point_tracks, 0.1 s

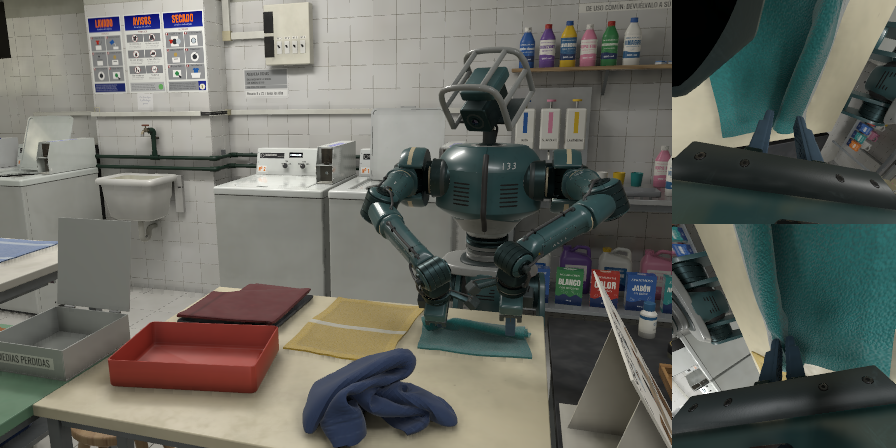R 257 234 1427, 23 61 76, -23 79 -56, 7. L 402 231 1357, 16 76 63, 25 -65 72, 29. Base. Camera 1397, -2 -98 -22
0: (436.2, 293.7, 1.336)
1: (441.6, 314.5, 1.434)
2: (440.2, 324.3, 1.419)
10: (510.9, 287.5, 1.281)
11: (510.0, 315.3, 1.374)
12: (509.1, 331.7, 1.339)
base: (0.000, 0.000, 0.000)

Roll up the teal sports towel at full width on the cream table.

0: (436.3, 293.7, 1.336)
1: (441.6, 314.9, 1.434)
2: (440.3, 323.7, 1.420)
10: (511.7, 276.1, 1.294)
11: (510.2, 310.2, 1.378)
12: (509.4, 325.6, 1.335)
